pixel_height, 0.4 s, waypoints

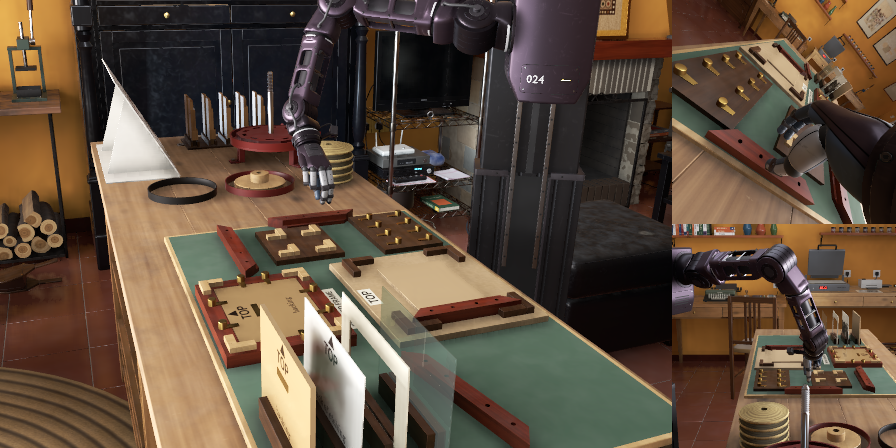R -22 494 1486, 4 99 -13, 34 -14 -93, 37, tips 12 14 105, 20 64 105, 6 64 106, -8 34 55, -18 33 50. Base. Camera 568, 1 35 94, 100 -2 0

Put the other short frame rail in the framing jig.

R321196074501500500499t500500500i500501500r500500500l500500499 B501501500
